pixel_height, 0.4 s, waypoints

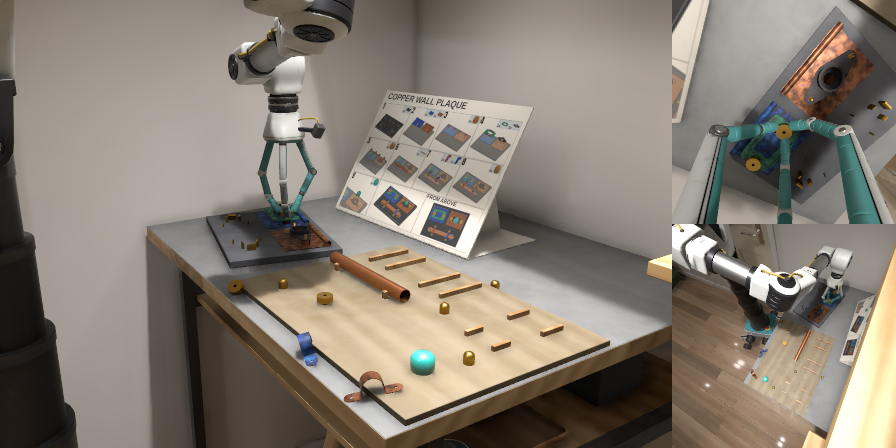R -104 360 1270, 0 100 0, -87 0 -49, 19, tips 0 -16 198, 14 6 198, -13 10 199. Base. Camera 406, 0 29 96, 100 1 0

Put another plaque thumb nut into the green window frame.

R285209047500627500486t500508498i484497495m511490495 B500500500
